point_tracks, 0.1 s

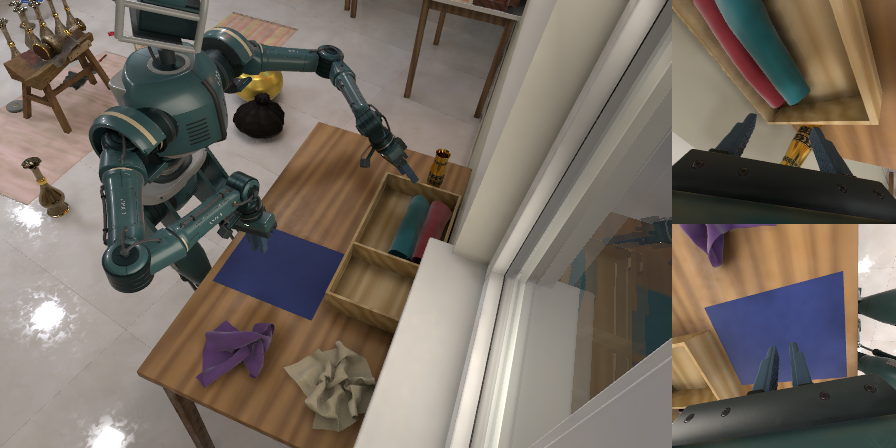R -201 59 1230, 7 69 72, -92 -23 31, 16. L 219 -150 1420, 60 64 47, -27 -39 88, 74. Base. Camera 1102, 6 -65 -76
0: (249.2, 213.3, 1.143)
1: (264.3, 247.3, 1.224)
2: (252.3, 243.9, 1.235)
10: (385.4, 144.9, 1.364)
11: (401.2, 168.9, 1.462)
12: (413.8, 178.3, 1.379)
base: (0.000, 0.000, 0.000)

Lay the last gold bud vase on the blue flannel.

10: (385.1, 140.6, 1.381)
11: (404.6, 163.1, 1.474)
12: (413.2, 173.9, 1.391)
